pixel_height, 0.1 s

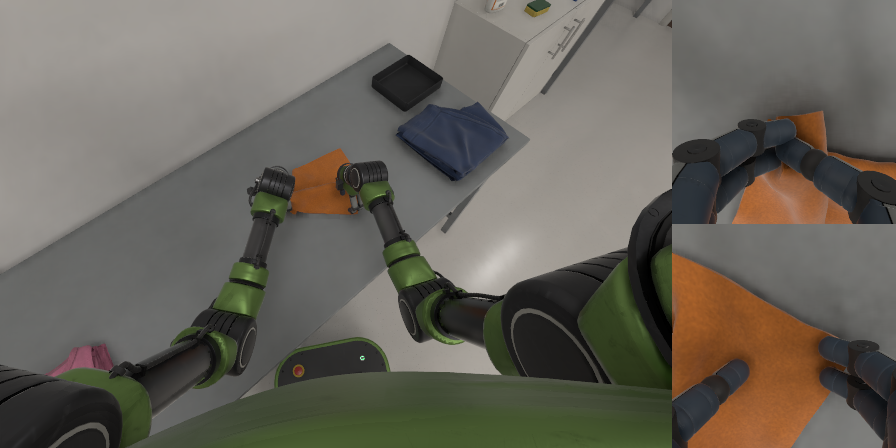R 39 862 511, -3 100 2, 51 3 -86, 47, tips 0 -33 145, 12 32 147, -12 32 146. L -157 830 481, -1 100 7, -22 -7 97, 0, tips 0 3 140, 12 -1 142, -12 -7 145. Base. Camera 883, 0 90 44, 100 0 0

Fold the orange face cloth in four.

R347199017500500500501t500500500 L284202052t500485491i500511494m500517492 B500500500
